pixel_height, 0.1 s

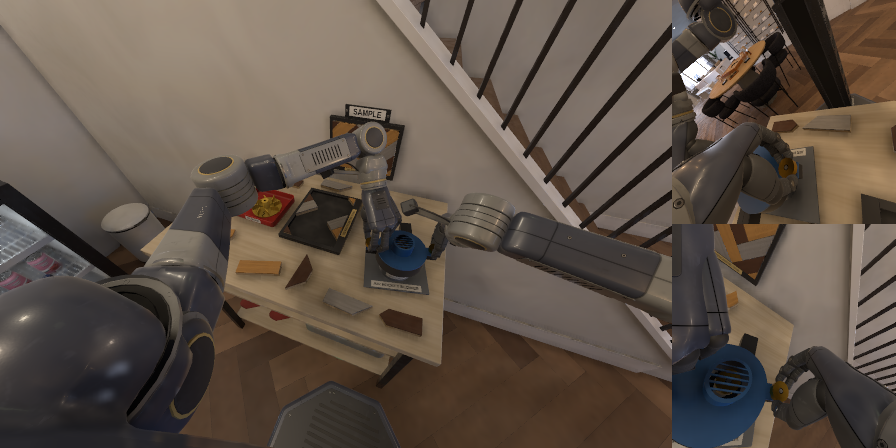R 245 442 328, -1 100 0, 47 0 88, 21, tips 14 28 124, 24 65 125, 6 63 125, -10 43 56, -22 42 51. L 88 442 350, 0 100 -1, -31 1 95, 21, tips 16 -28 124, 24 -63 126, 6 -65 125, -10 -42 56, -22 -41 51. Base. Head 20 47. Camera 555, 0 73 68, 100 0 0

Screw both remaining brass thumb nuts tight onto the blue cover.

R435247113500522499486t501505499i500498500m500498500r500500500l501499501 L371240114501522500485t499495499i500502500m500502500r500500500l500500500 B500500500 E499500
